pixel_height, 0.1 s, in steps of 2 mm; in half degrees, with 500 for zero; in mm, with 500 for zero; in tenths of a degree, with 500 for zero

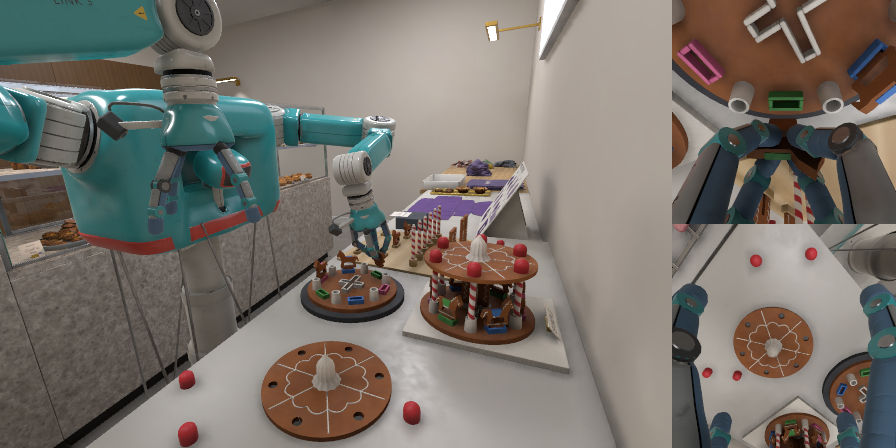R -167 88 412, 0 100 -1, 46 1 89, 126, tips 0 -73 123, 72 0 123, 0 72 123, -72 0 123. L 82 283 752, 24 96 15, -96 20 21, 12, tips 0 13 122, 12 0 124, 0 -12 123, -12 0 123. Base. Camera 1224, -1 27 96, 100 5 0

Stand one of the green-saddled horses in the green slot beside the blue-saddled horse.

R207209568 L375251469499500501488t500497498i491500495m500509496r508500497 B500500500
